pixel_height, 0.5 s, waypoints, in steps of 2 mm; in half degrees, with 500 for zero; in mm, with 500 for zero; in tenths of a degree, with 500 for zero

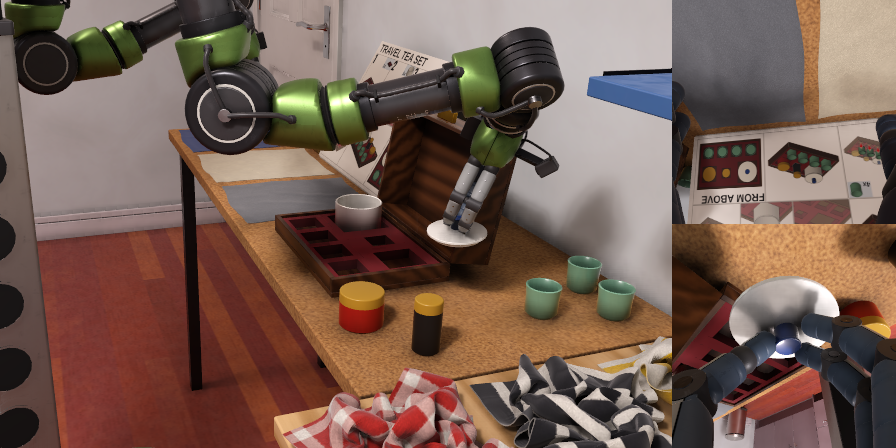R 180 347 970, -30 95 12, -35 0 -94, 14, tips 0 -14 145, 12 20 145, -12 15 147. L -141 310 1493, 26 97 3, -10 0 99, 126, tips 0 75 145, 12 -74 147, -12 -74 147. Base. Camera 1263, 1 35 94, 100 -3 0

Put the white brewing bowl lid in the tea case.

R378184455495517506487t500506498i500500500m500489496 L259102476
